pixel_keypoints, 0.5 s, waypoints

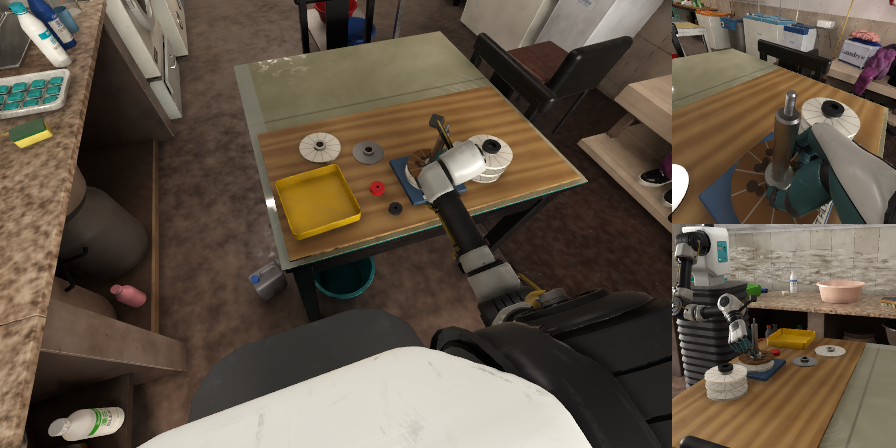R 274 -172 794, -31 10 95, 79 -52 32, 21, tips 16 21 124, 16 69 125, 7 43 73, -10 40 65, -21 39 59. Base. Camera 670, 1 -51 -86

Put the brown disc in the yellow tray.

R632368459596398468603391462t500506499i500494499m500500494r500500494l501501496 B500500500
